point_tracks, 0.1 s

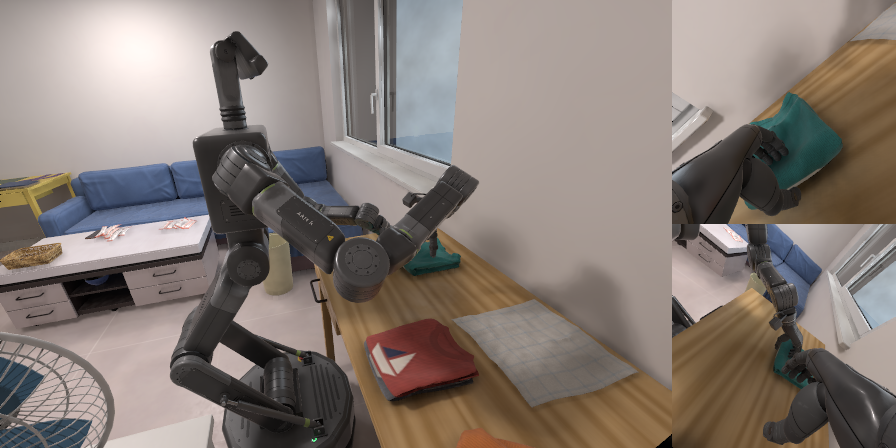R 246 57 839, 7 92 39, -17 -37 91, 73, tips 15 3 124, 21 90 125, 4 91 125, -13 91 122, -27 91 108. L 251 121 1131, 21 89 41, -95 28 -12, 48, tips 15 -15 124, 21 -78 125, 4 -78 126, -12 -79 122, -28 -80 109. Base. Camera 1362, -7 -92 -39
0: (426.2, 202.7, 0.793)
1: (432.0, 251.5, 0.797)
2: (417.1, 236.8, 0.882)
3: (0.015, 0.003, 0.124)
4: (0.021, 0.090, 0.125)
5: (0.004, 0.091, 0.125)
6: (-0.013, 0.091, 0.122)
7: (-0.027, 0.091, 0.108)
10: (398.5, 227.1, 1.082)
11: (394.0, 258.3, 1.127)
12: (410.9, 253.0, 1.136)
13: (0.015, -0.015, 0.124)
14: (0.021, -0.078, 0.125)
15: (0.004, -0.078, 0.126)
16: (-0.012, -0.079, 0.122)
17: (-0.028, -0.080, 0.109)
base: (0.000, 0.000, 0.000)

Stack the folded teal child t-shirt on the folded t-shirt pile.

0: (426.1, 202.7, 0.793)
1: (432.0, 251.5, 0.797)
2: (417.1, 236.8, 0.882)
4: (0.021, 0.091, 0.125)
7: (-0.027, 0.092, 0.108)
10: (398.3, 229.4, 1.086)
11: (393.8, 260.4, 1.131)
12: (410.6, 255.1, 1.140)
15: (0.004, -0.078, 0.125)
16: (-0.012, -0.078, 0.122)
17: (-0.028, -0.081, 0.109)
